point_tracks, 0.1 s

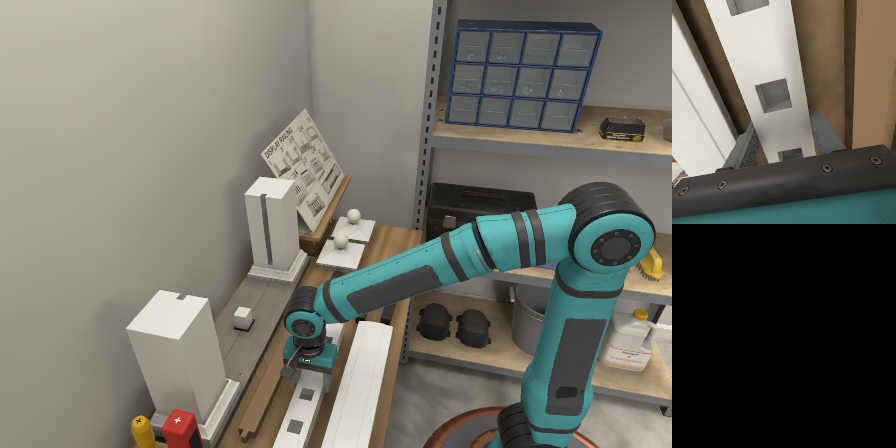R -55 366 1029, 2 84 55, -97 -12 22, 58. Base. Camera 1637, -1 -84 -54
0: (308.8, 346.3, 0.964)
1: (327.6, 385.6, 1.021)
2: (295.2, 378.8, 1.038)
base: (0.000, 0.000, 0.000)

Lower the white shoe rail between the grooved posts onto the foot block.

0: (303.5, 319.1, 0.944)
1: (320.7, 360.3, 1.002)
2: (292.1, 354.6, 1.017)
